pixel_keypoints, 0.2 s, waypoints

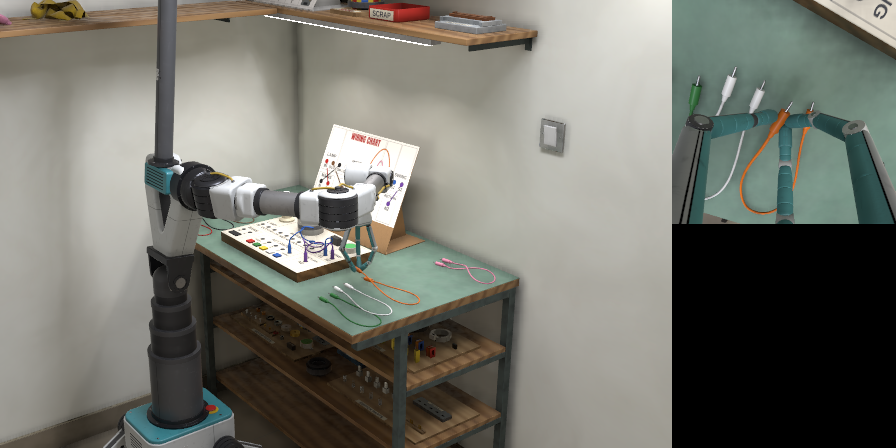R 69 132 2749, 1 94 35, 84 -20 50, 7, tips 0 -14 199, 4 5 199, -6 5 198. Base. Camera 1935, 0 -94 -34

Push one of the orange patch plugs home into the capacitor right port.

R517484496516541498521540494t500510497i491491496m507495497
